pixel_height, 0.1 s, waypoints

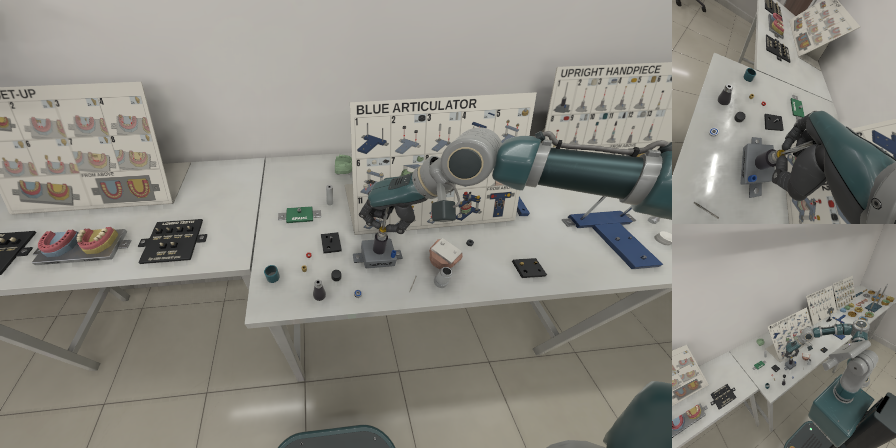R 95 423 356, 0 100 0, -93 0 38, 3, tips 18 33 106, 18 57 108, 7 43 69, -10 41 62, -22 40 56. Base. Head -6 49. Camera 521, 0 75 66, 100 0 0

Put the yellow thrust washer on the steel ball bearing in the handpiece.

R381228098500499501506t500495500i499506500m500500501r500500500l500500500 B500500500 E504501
